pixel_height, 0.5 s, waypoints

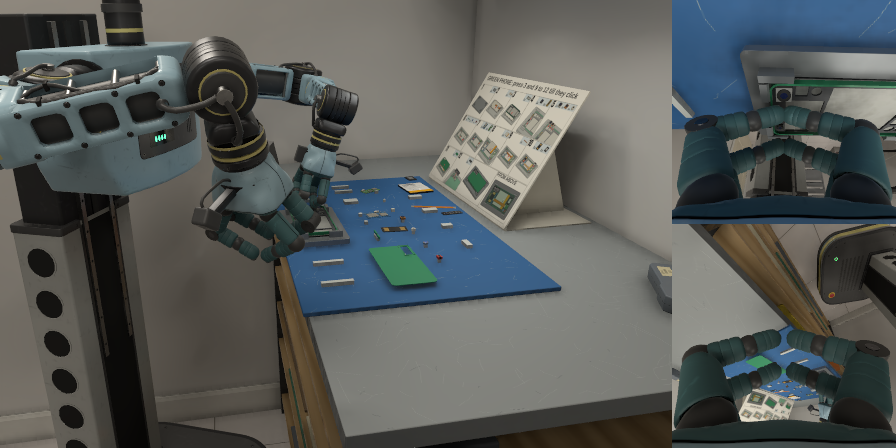R -80 262 637, 15 94 31, -91 0 42, 4, tips 19 -10 109, 19 10 109, -19 9 109, -19 -10 109. L -73 370 1144, -34 94 -7, 20 0 -98, 0, tips 19 6 109, 19 -7 109, -19 -6 109, -19 6 109. Base. Camera 401, 0 33 94, 100 1 0

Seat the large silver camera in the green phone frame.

R270253139500500500501i500501500m500500500r500500500 L303209028500500500500t500498498i500501499m500503498r500497498 B500500500
